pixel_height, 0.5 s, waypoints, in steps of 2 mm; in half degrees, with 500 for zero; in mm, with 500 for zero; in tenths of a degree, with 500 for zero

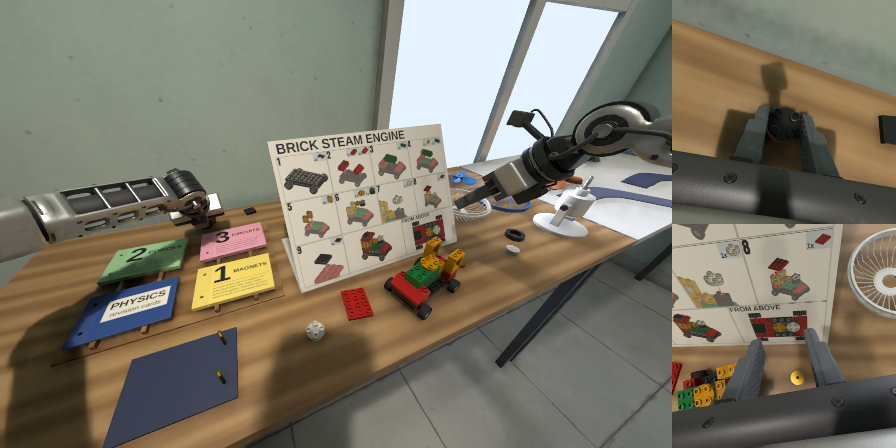R 273 223 411, -35 77 54, 84 0 55, 41. L -373 362 536, -32 76 57, 87 0 49, 31. Base. Camera 1130, 0 57 82, 100 0 0

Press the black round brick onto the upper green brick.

L200209405500509500489 B500500500
